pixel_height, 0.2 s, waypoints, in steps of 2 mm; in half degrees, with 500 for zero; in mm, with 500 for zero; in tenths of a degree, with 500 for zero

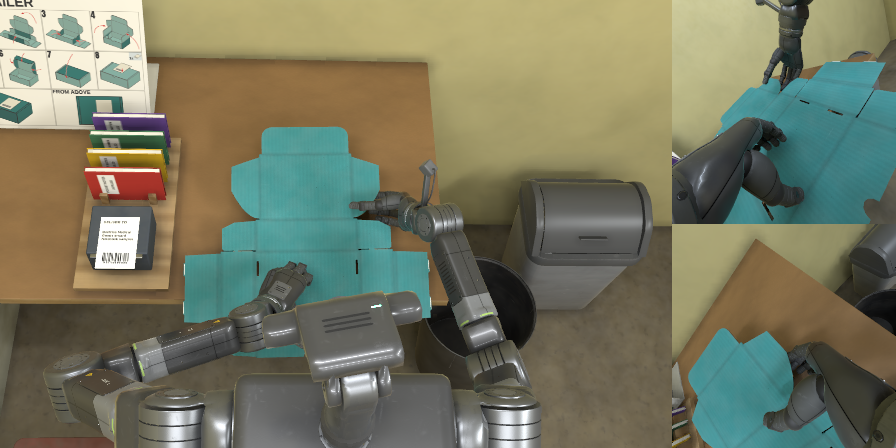R 139 1547 922, -89 38 24, 44 67 60, 76, tips 15 1 124, 21 92 125, 4 92 125, -12 93 122, -27 94 108. L 2 1590 715, 11 97 22, -41 24 -88, 73, tips 15 -3 124, 21 -90 125, 4 -91 125, -12 -91 122, -27 -93 108. Base. Camera 2420, 5 87 49, 100 -5 0

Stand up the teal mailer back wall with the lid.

R363201437500500500501t500500500i500500500m500500500r500500500l500500500 L299293419481486507499t500500500i500500500m500500500r500500500l499500500 B500501500
